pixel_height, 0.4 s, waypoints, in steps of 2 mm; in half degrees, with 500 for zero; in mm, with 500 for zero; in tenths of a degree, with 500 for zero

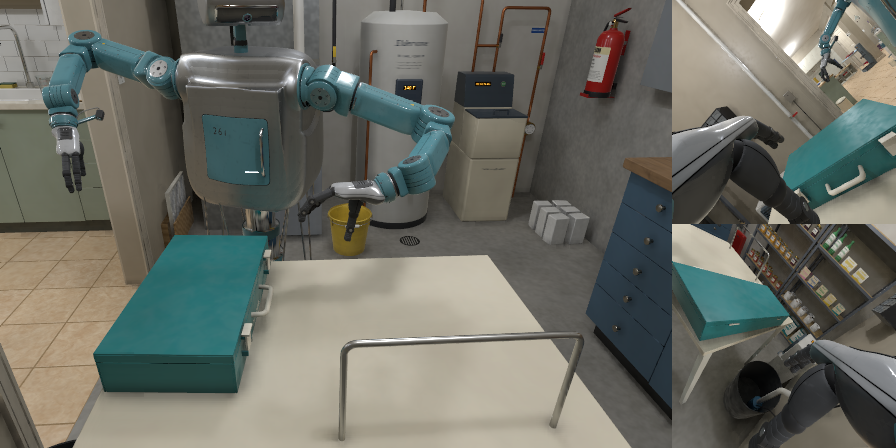R -680 434 1121, 0 100 0, 33 -1 -94, 96, tips 15 -12 123, 21 106 124, 4 106 125. L -16 434 863, -52 85 -12, 83 53 19, 96, tips 15 12 123, 21 -106 124, 4 -106 125. Base. Camera 1477, 1 45 89, 100 -1 0

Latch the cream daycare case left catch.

done
